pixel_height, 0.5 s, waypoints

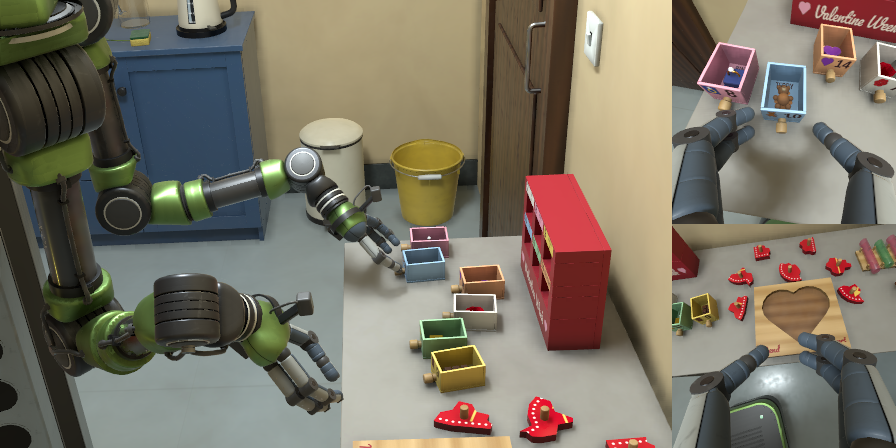R -54 719 839, 64 76 -4, -6 0 -100, 32, tips 0 -25 145, 12 24 146, -12 24 146. L 57 867 1384, 68 73 5, 8 0 -100, 64, tips 0 41 145, 12 -40 146, -12 -40 147. Base. Camera 920, -3 50 87, 100 6 0

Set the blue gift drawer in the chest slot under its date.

R327384201500500500501t500499500i500500500m500500500 L407260033500500500490t500496500i500504500m500504500 B500500500
